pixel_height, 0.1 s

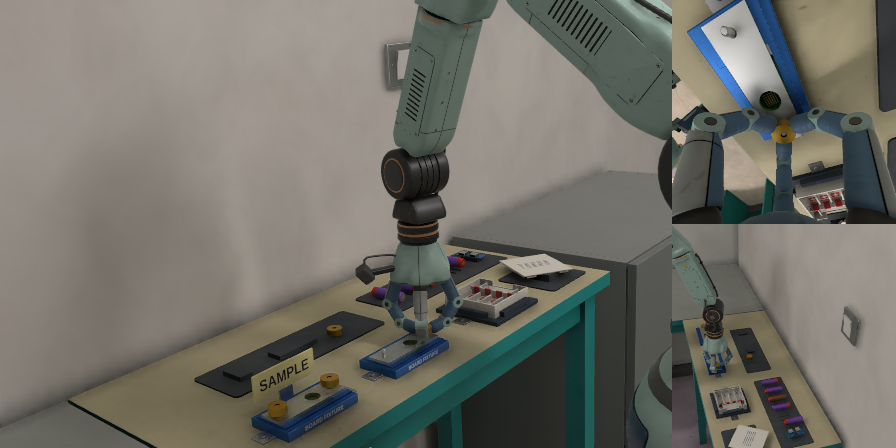R 95 464 1100, 0 100 1, 12 -1 99, 17, tips 0 -17 131, 14 7 131, -15 8 131. Base. Camera 485, -2 25 97, 100 8 0

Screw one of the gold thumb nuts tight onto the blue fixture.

R423333021499542501485t500510493i484495489m515490487 B500500500
